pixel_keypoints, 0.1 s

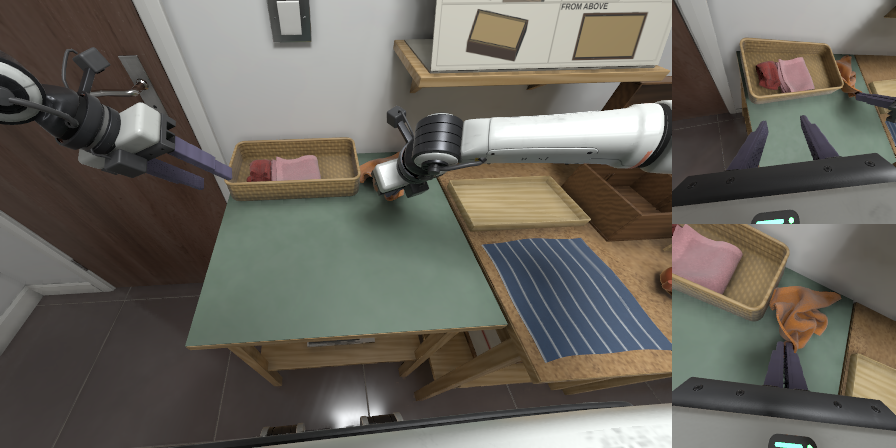R 131 -80 603, -3 12 99, 95 -31 7, 3. L -238 -89 482, 37 18 91, 92 -21 -34, 60. Base. Head -5 50. Camera 1273, 0 -64 -77

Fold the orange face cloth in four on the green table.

R569408392546443413559437414 L308392503391421500362444497 B500500500
